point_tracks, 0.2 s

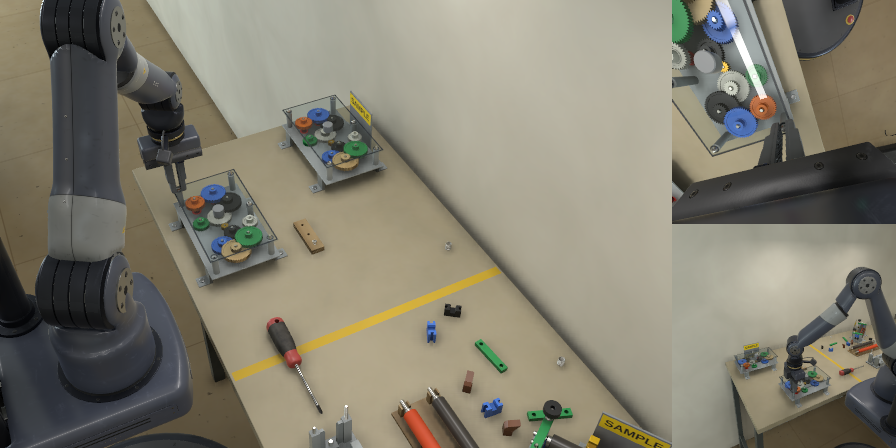R -318 -78 1514, 1 72 69, -92 28 -29, 8. Base. Camera 1907, -1 -72 -70
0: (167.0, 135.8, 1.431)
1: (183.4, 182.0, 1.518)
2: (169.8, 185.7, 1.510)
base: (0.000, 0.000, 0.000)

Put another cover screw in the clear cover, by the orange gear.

0: (167.2, 136.0, 1.431)
1: (187.5, 183.0, 1.516)
2: (165.9, 185.2, 1.512)
